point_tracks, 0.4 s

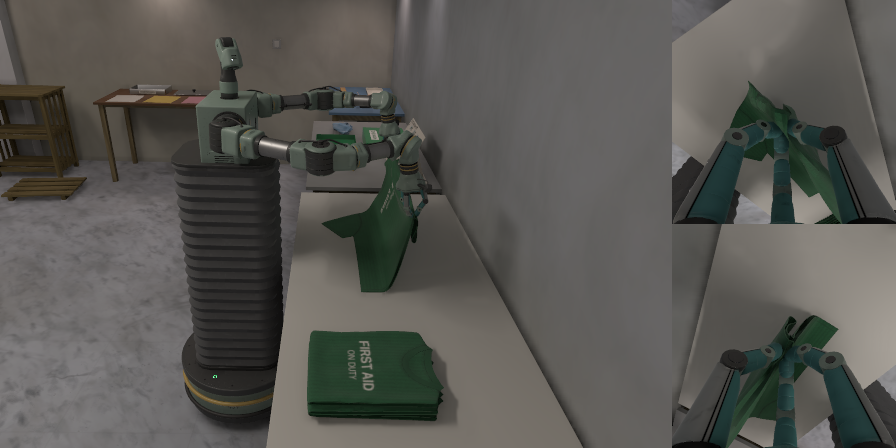R 258 -37 1621, 15 89 44, -99 13 6, 2, tips 0 -10 146, 5 6 144, -6 7 144. L 252 -317 2184, 15 89 44, 99 -14 -6, 2, tips 0 10 146, 6 -7 145, -5 -7 145. Base. Camera 983, 2 -90 -44
0: (409.2, 178.9, 1.568)
1: (415.3, 211.7, 1.620)
2: (408.7, 212.6, 1.622)
3: (0.000, -0.010, 0.146)
4: (0.005, 0.006, 0.144)
5: (-0.006, 0.007, 0.144)
10: (388.1, 127.0, 2.131)
11: (393.3, 152.5, 2.183)
12: (388.3, 153.2, 2.185)
13: (0.000, 0.010, 0.146)
14: (0.006, -0.007, 0.145)
15: (-0.005, -0.007, 0.145)
base: (0.000, 0.000, 0.000)

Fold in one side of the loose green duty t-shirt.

0: (409.2, 178.2, 1.568)
1: (415.0, 211.1, 1.620)
2: (409.0, 211.9, 1.621)
3: (0.000, 0.005, 0.137)
4: (0.001, 0.000, 0.141)
5: (-0.001, 0.000, 0.141)
10: (388.0, 126.6, 2.131)
11: (393.0, 152.1, 2.183)
12: (388.5, 152.8, 2.184)
13: (0.000, -0.006, 0.138)
14: (0.001, 0.000, 0.141)
15: (0.000, 0.000, 0.141)
